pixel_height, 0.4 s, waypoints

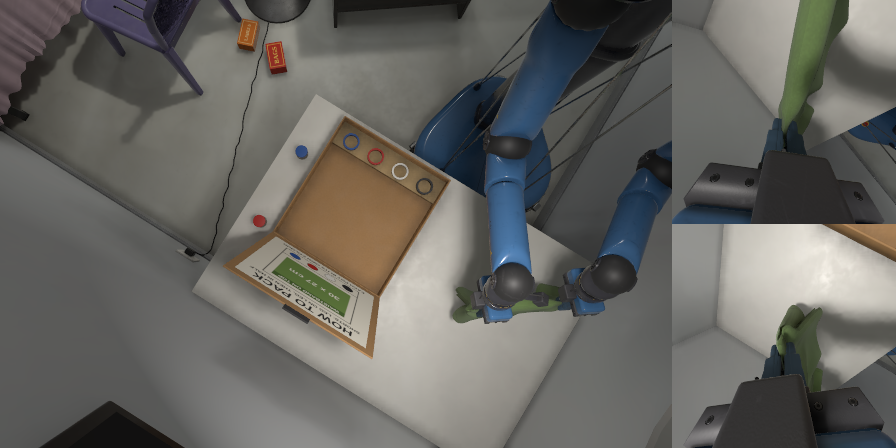R 344 1138 -143, 3 94 -35, -7 35 93, 8. L 536 1138 -128, 2 94 -35, -7 35 94, 8. Base. Camera 1445, 0 100 5, 100 0 0

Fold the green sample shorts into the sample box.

R483303316494522500497 L565312317494521500497 B500500500
